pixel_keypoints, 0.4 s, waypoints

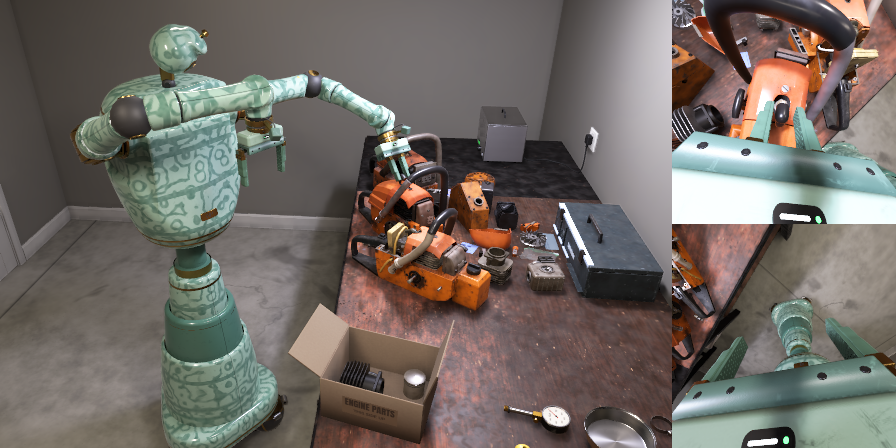R -186 -128 1438, 1 87 49, -69 36 -63, 110. L 224 -161 1894, 34 94 -5, -84 28 -46, 28. Camera 1897, -1 -87 -49

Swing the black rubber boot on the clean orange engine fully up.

R423357500446413500407436500 L565378469563433493574428493
